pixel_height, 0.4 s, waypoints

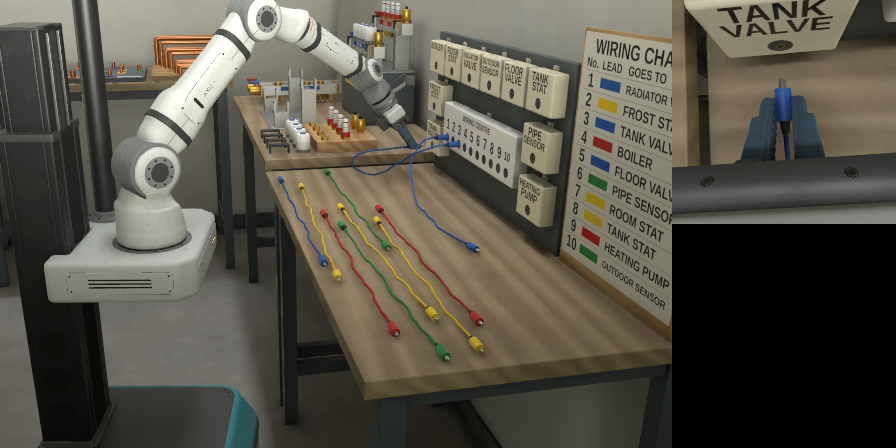R 202 443 1891, 56 82 12, 22 0 -98, 12. Base. Camera 526, 0 33 94, 100 0 0

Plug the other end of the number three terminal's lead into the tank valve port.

R412142083500500500488 B500500500
